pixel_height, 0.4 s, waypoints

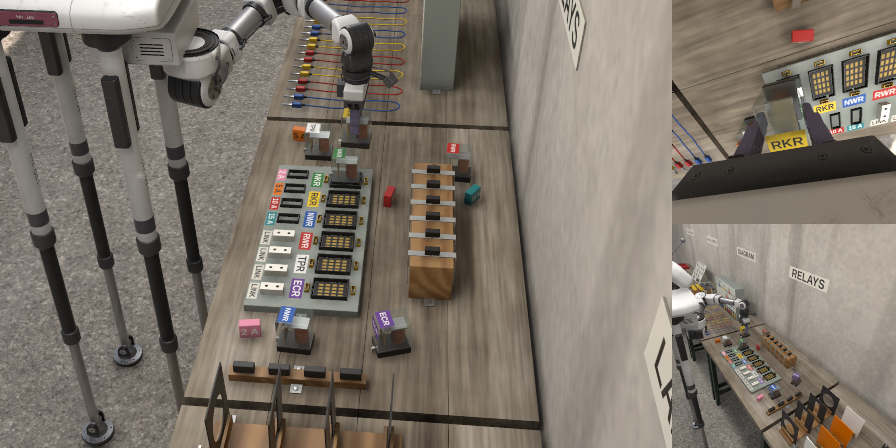R 38 1127 1773, 0 100 0, -15 0 -99, 50. Base. Camera 1312, -1 63 78, 100 1 0

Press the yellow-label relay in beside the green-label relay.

R343154149500495501490 B500500500
